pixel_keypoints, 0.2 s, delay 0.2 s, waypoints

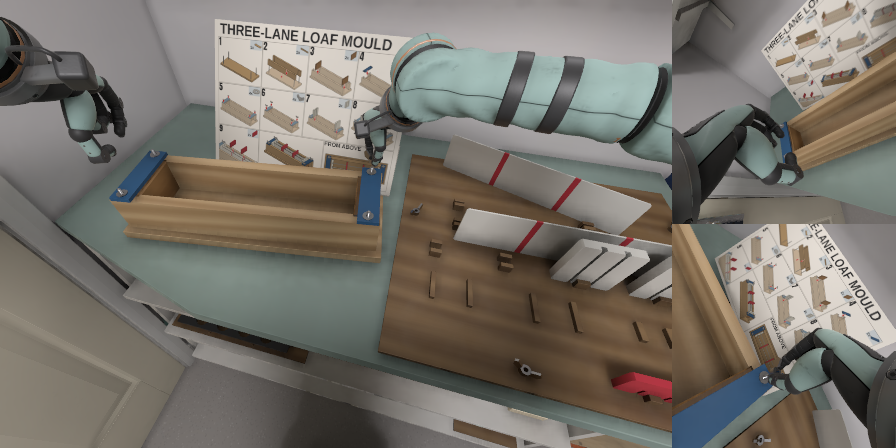R 66 -120 536, 0 64 77, -27 -74 62, 3, tips 13 29 104, 13 50 106, 6 38 53. L -260 -92 360, 0 64 77, 17 76 -63, 16, tips 14 -19 90, 14 -59 91, 6 -36 62. Base. Head 0 40. Camera 468, 0 -65 -76

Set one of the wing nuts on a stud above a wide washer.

R544307514538407515535399508t502510497i502491497m500500500 L208215500277399496286369504i500500500m500500499 B500500501 E500500
